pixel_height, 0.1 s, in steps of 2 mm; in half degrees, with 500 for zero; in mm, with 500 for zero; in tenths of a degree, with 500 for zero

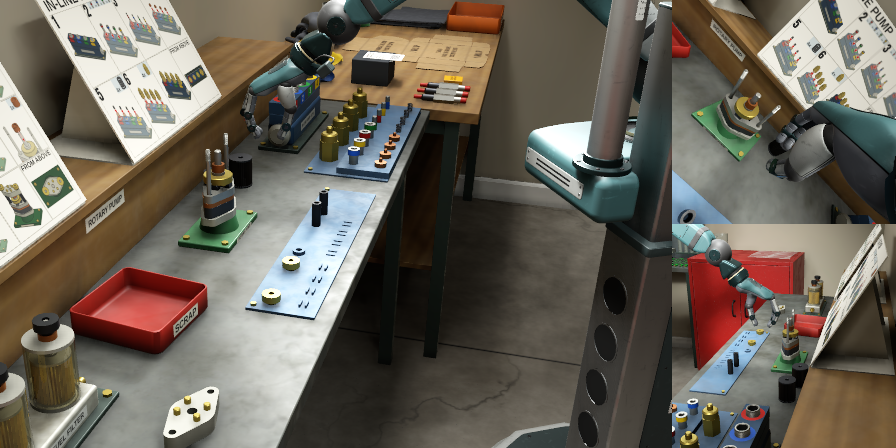R -105 501 1463, -3 100 1, -99 -3 12, 28, tips 15 25 124, 21 68 125, 4 68 125. Base. Camera 1472, 1 42 91, 100 -3 0

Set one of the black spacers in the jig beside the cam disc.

R268130486500500500499t500500500i500500500m500500500 B522500500
